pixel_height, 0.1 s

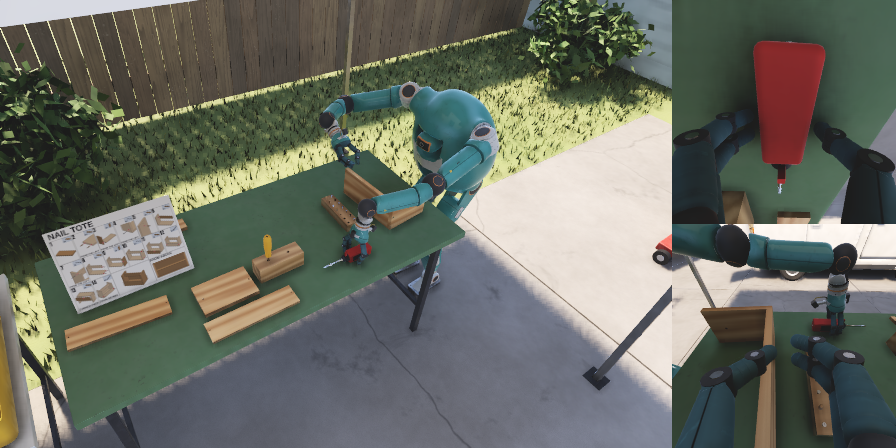R 135 1133 1606, 52 41 -74, -80 -5 -59, 15, tips 0 -16 145, 12 15 147, -12 15 147. L 139 1339 1257, -15 98 -11, 55 -1 -84, 66, tips 0 42 145, 12 -41 146, -12 -41 146. Base. Camera 1359, 3 68 73, 100 -5 0

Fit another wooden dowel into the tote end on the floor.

R351161231513501512501t500500500i500500500m500500500 L352254020500500500501t500500500i500500500m500500500 B500500500
